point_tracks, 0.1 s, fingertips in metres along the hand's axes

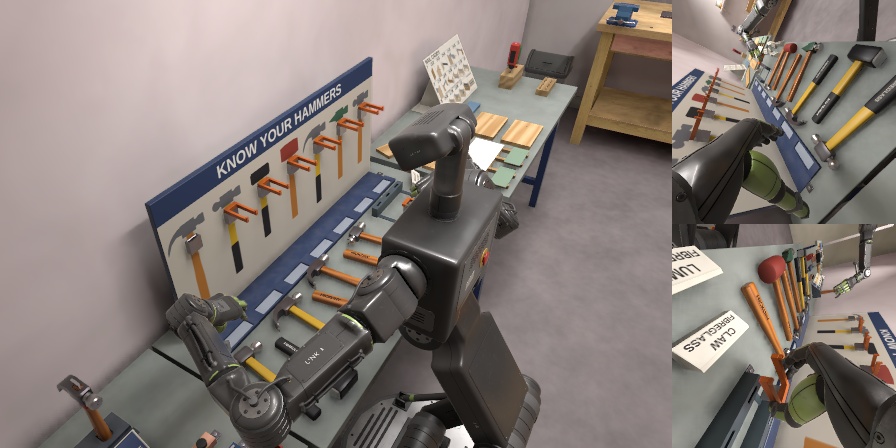R 276 -74 1823, -53 39 75, -53 54 -66, 40, tips 15 19 124, 24 74 125, 6 74 125, -10 41 57, -21 40 52. L -272 259 1259, -24 59 77, -67 47 -57, 96, tips 15 12 123, 21 -106 124, 4 -106 125, -13 -107 122, -28 -104 102. Base. Camera 1186, -2 -78 -62
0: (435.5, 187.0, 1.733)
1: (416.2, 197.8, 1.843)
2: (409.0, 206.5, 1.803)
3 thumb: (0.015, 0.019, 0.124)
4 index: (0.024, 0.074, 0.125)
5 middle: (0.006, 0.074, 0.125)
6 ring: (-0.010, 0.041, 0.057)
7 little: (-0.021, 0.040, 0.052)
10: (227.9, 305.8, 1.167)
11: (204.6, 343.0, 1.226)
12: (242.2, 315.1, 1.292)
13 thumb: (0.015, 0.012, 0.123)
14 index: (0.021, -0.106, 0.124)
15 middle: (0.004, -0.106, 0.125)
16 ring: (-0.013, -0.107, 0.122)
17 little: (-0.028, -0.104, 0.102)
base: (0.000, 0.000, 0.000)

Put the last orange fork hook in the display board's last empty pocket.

0: (427.7, 183.9, 1.694)
1: (408.7, 197.6, 1.800)
2: (403.0, 204.3, 1.770)
3 thumb: (0.018, 0.047, 0.117)
4 index: (0.022, 0.059, 0.122)
5 middle: (0.006, 0.059, 0.121)
6 ring: (-0.010, 0.042, 0.056)
10: (227.8, 305.9, 1.167)
11: (204.5, 343.1, 1.225)
12: (242.0, 315.2, 1.292)
